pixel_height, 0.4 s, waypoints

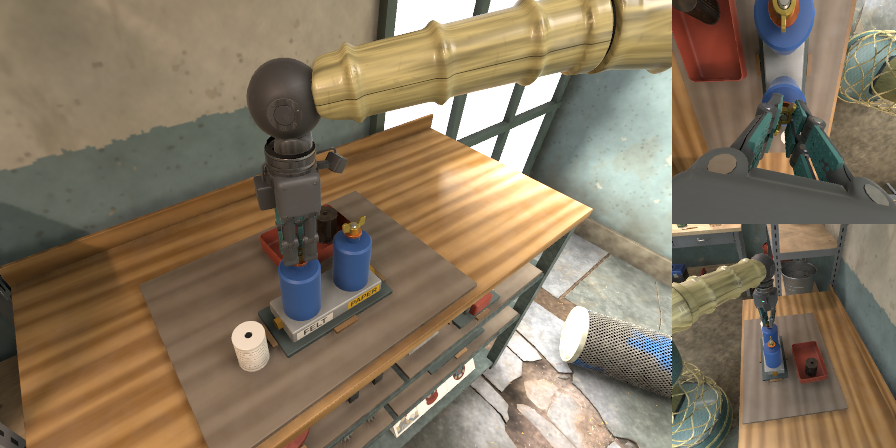R -53 397 405, 0 100 0, 34 0 -94, 15. Camera 593, 1 65 76, 100 -1 0

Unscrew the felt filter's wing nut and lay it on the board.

R296247194499435501540
